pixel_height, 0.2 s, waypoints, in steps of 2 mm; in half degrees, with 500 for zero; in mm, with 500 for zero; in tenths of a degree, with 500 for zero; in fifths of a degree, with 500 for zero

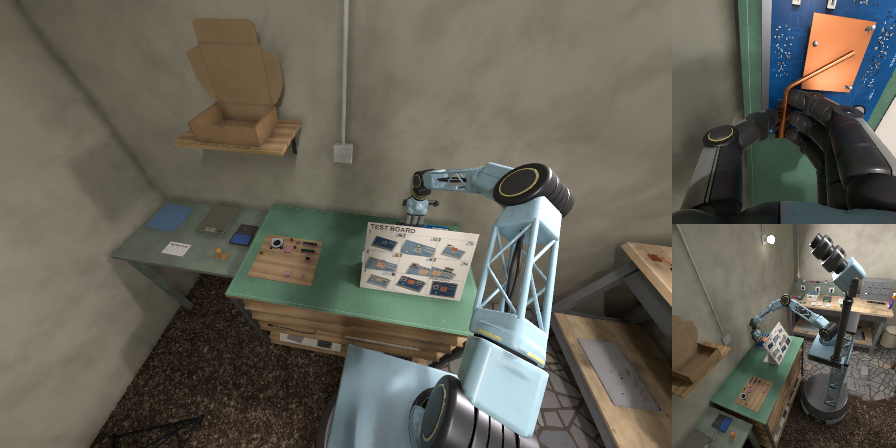R 387 863 791, 1 100 1, -11 1 -99, 13, tips 0 -20 176, 30 12 178, 0 17 177, -30 15 178. Base. Head 15 48. Camera 1741, 0 74 67, 100 0 0

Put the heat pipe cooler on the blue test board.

R409222437500500501487t500507498i500496498m500496499r500495498 B500500501
